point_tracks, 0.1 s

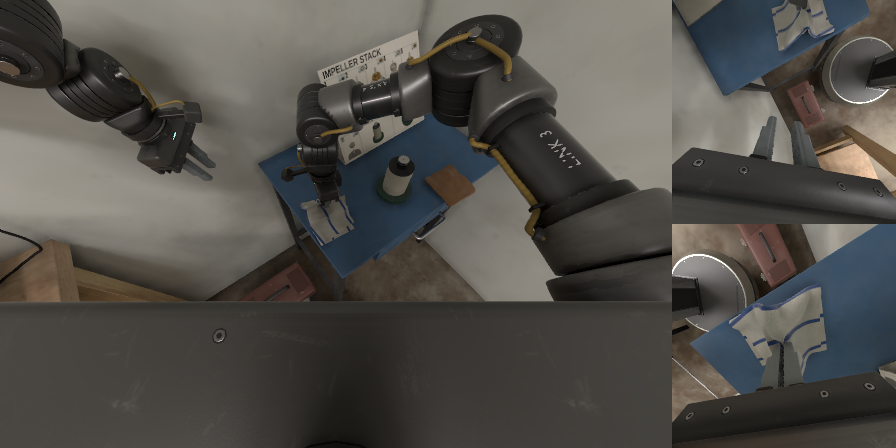R -32 -62 658, 0 47 88, -33 -83 44, 3. L -287 -121 504, 21 33 92, -6 94 -32, 22. Base. Head 0 62. Camera 1440, 0 -47 -88
0: (321.7, 174.3, 0.552)
1: (325.2, 204.8, 0.653)
2: (322.7, 198.5, 0.663)
10: (155.1, 130.9, 0.393)
11: (203.5, 177.0, 0.497)
12: (208.1, 160.7, 0.511)
base: (0.000, 0.000, 0.000)
head: (-0.001, 1.081)

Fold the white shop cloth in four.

0: (321.6, 165.7, 0.526)
1: (325.4, 198.8, 0.627)
2: (322.7, 192.3, 0.637)
10: (155.0, 131.0, 0.393)
11: (203.5, 177.1, 0.497)
12: (208.0, 160.7, 0.511)
